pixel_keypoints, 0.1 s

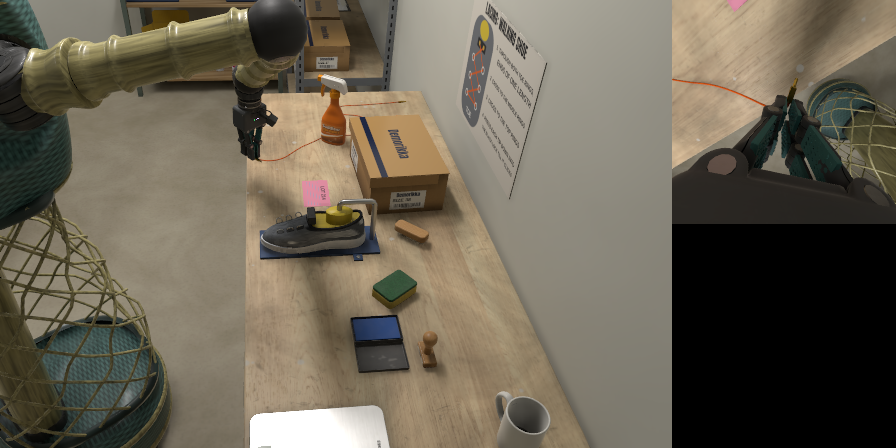R -245 -210 1701, -8 75 66, -68 44 -58, 6. Base. Camera 1032, 4 -77 -63

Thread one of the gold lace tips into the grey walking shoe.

R414335502416388501413391503 B499500500
